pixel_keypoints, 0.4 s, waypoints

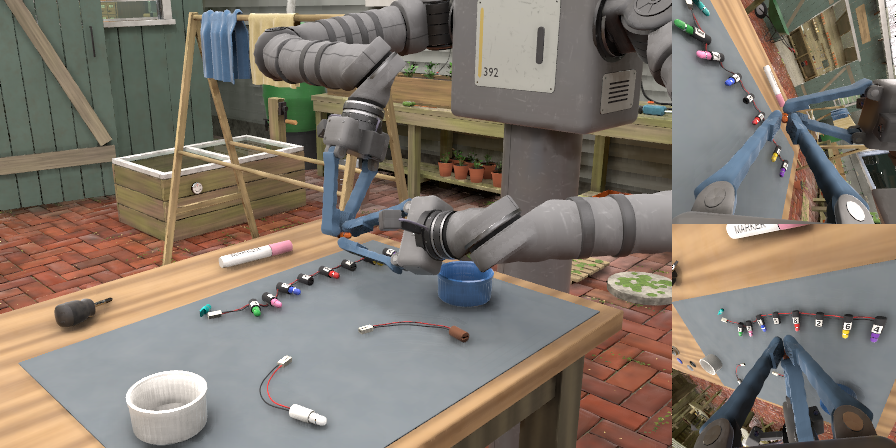R -1 7 1054, -24 97 -3, 69 19 70, 1. L 24 19 1036, -69 3 72, 25 -93 28, 8. Camera 413, -2 -95 -31

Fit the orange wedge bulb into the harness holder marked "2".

R517391500489501493508509507 L577516500516509499514527501
